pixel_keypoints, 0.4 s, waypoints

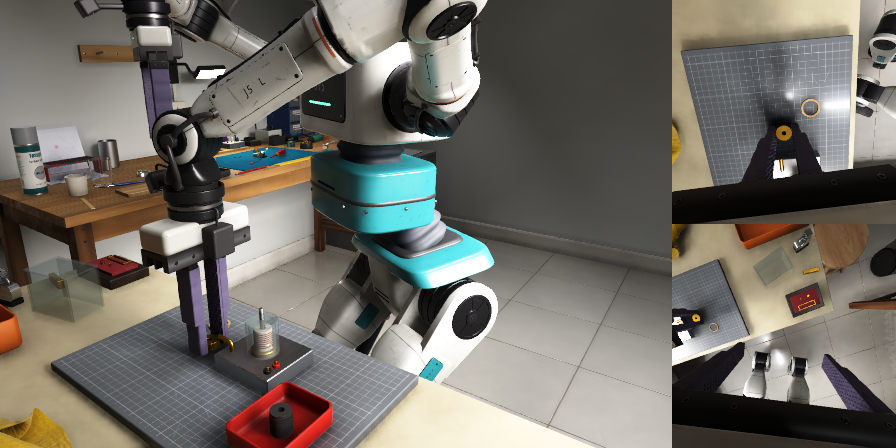R -286 -143 816, 1 95 31, -42 -28 86, 128. L -163 146 639, 1 95 31, 56 -26 79, 25. Base. Camera 364, -1 -95 -31

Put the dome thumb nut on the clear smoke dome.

L363507486378636472366645502 B500500500
